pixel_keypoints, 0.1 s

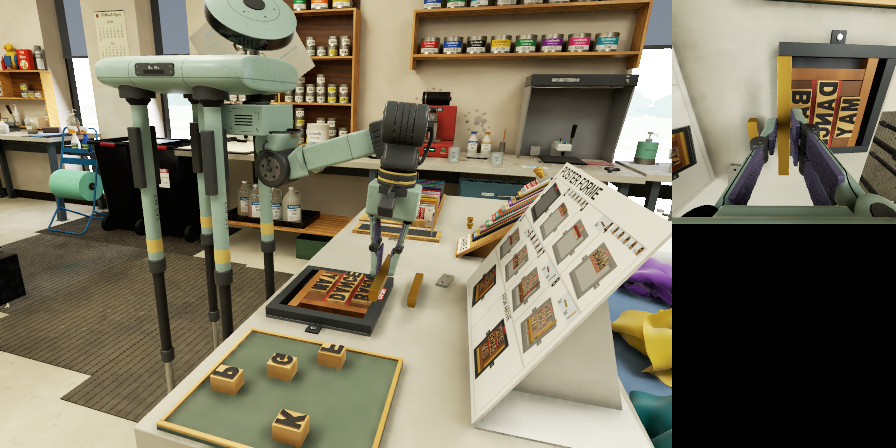R 87 71 742, -9 94 33, -95 -18 26, 16. Base. Camera 365, 2 -96 -29

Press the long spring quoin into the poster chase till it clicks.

R520459522516554528503548524 B500500500
